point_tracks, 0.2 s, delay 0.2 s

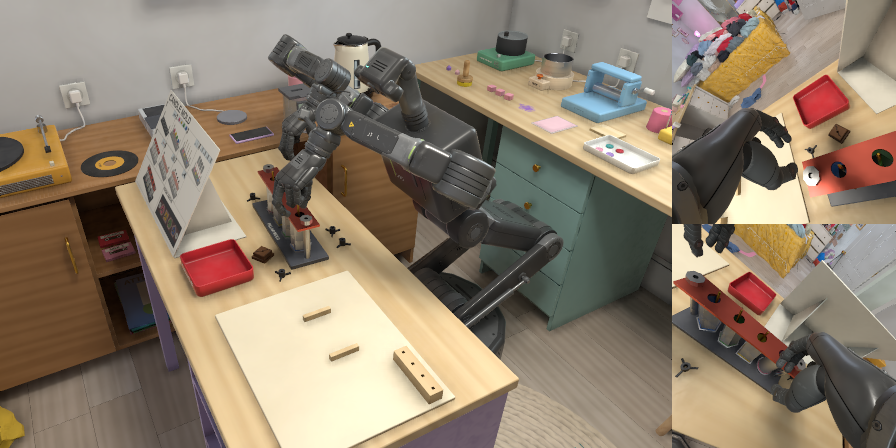R -93 -178 1508, -1 82 57, -87 27 -41, 26, tips 15 28 124, 24 68 125, 6 68 125, -10 40 66, -21 39 59. L -94 -40 1290, 0 82 57, 82 -33 47, 31, tips 15 -24 124, 24 -70 126, 6 -70 126, -10 -40 66, -21 -39 60. Base. Camera 878, 0 -82 -57
0: (298.3, 113.0, 1.439)
1: (307.3, 153.5, 1.517)
2: (291.9, 157.4, 1.498)
3: (0.015, 0.028, 0.124)
4: (0.024, 0.068, 0.125)
5: (0.006, 0.068, 0.125)
6: (-0.010, 0.040, 0.066)
7: (-0.021, 0.039, 0.059)
10: (290.7, 158.3, 1.221)
11: (302.9, 201.9, 1.302)
12: (283.5, 209.0, 1.278)
13: (0.015, -0.024, 0.124)
14: (0.024, -0.070, 0.126)
15: (0.006, -0.070, 0.126)
16: (-0.010, -0.040, 0.066)
17: (-0.021, -0.039, 0.060)
base: (0.000, 0.000, 0.000)

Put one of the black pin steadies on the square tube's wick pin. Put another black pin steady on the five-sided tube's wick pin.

0: (313.7, 140.6, 1.429)
1: (321.3, 178.5, 1.512)
2: (307.8, 185.6, 1.482)
3: (0.015, 0.024, 0.125)
4: (0.024, 0.069, 0.126)
5: (0.006, 0.070, 0.126)
6: (-0.010, 0.040, 0.067)
7: (-0.021, 0.039, 0.060)
10: (283.8, 166.9, 1.216)
11: (298.2, 213.3, 1.286)
12: (275.2, 214.3, 1.283)
13: (0.015, -0.023, 0.124)
14: (0.023, -0.070, 0.126)
16: (-0.010, -0.040, 0.067)
